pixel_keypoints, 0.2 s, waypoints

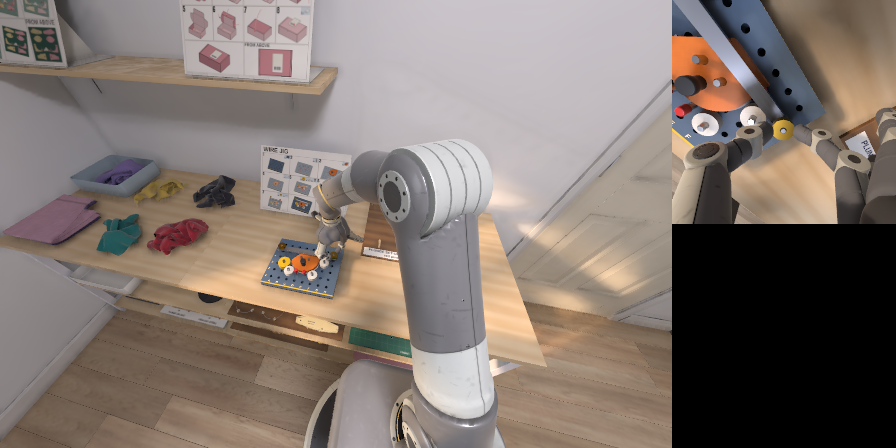R -9 106 844, 3 68 74, 76 -49 42, 23, tips 0 -25 175, 30 111 167, 0 22 178, -30 117 164. Base. Camera 757, 0 -69 -72

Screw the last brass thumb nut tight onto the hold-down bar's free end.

R495509502493542509500539492t500502500i500500500m500497499r500501500 B500500500
